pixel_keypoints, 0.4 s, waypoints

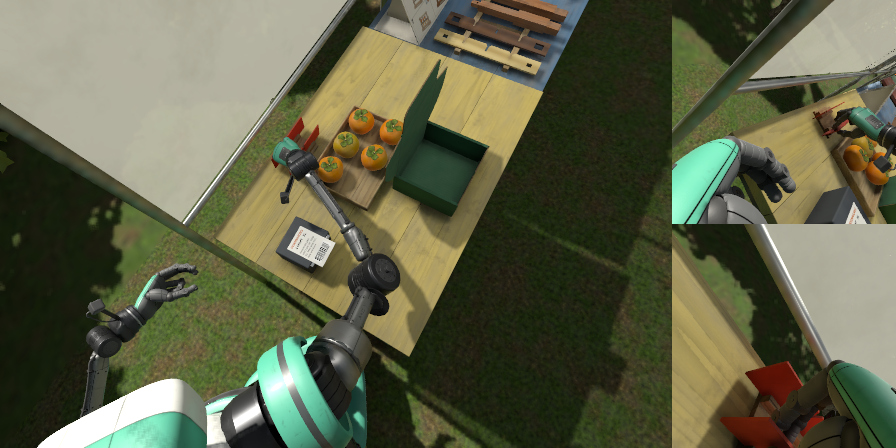R -131 -200 1101, 24 -9 97, -86 -48 17, 5, tips 15 34 124, 24 52 126, 6 56 125, -10 40 66, -21 39 59. L -363 139 887, 96 -21 20, 30 67 -68, 40, tips 15 -19 124, 24 -74 125, 6 -74 125, -10 -40 66, -21 -39 59. Base. Camera 1809, -10 -33 -94

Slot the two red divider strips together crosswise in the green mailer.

R442397498460405499455402498t500505499i498496499m500497499r500500500l500500500 L304599498355593501355569496t500500500i500500500m500500500r500500500l500500500 B500500500
